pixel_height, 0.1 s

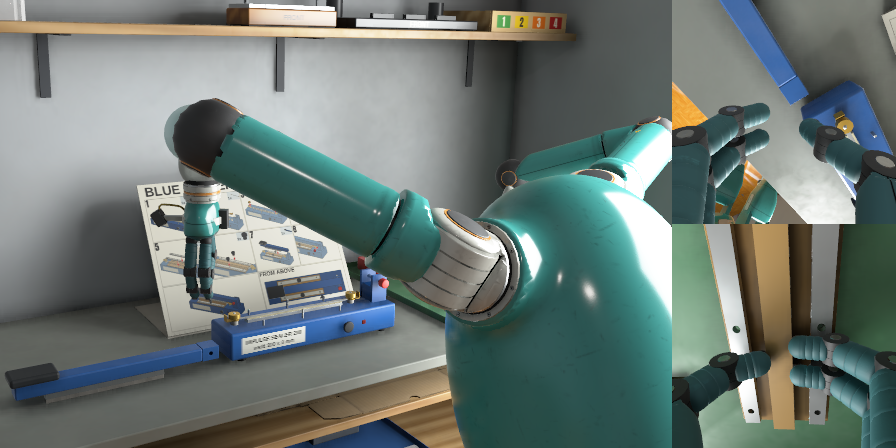R 391 544 1701, 0 100 0, -54 0 84, 12, tips 0 -18 131, 12 11 131, -12 11 131. L -208 427 1258, 1 100 0, 7 0 100, 23, tips 0 21 145, 12 -19 147, -12 -19 147. Base. Camera 578, 1 24 97, 100 -2 0

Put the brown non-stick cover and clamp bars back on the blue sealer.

R502270055500500500488t500513492i500491495m500490495 L203285151500500500501t500500500i500500500m500500500
